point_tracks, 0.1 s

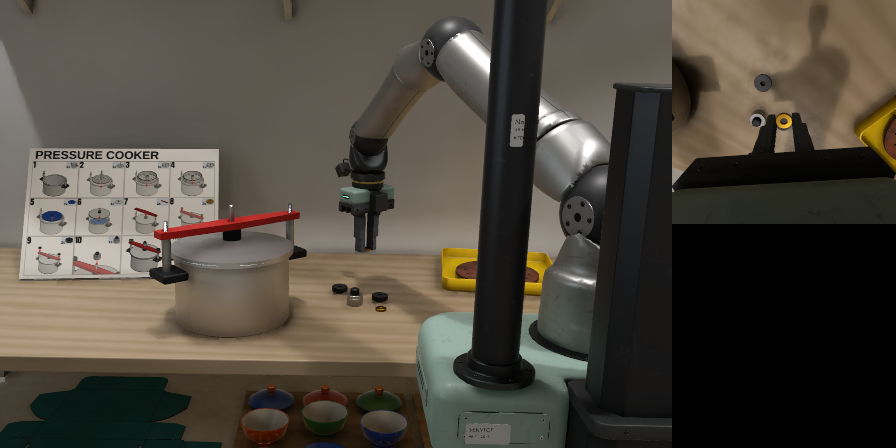R 61 42 1512, -2 97 23, 77 -13 63, 20. Base. Camera 498, 2 -97 -23
0: (366.5, 186.1, 1.484)
1: (357.4, 245.2, 1.499)
2: (371.9, 242.2, 1.524)
base: (0.000, 0.000, 0.000)

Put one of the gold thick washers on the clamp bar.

0: (358.9, 161.9, 1.466)
1: (351.3, 221.7, 1.483)
2: (363.3, 219.6, 1.503)
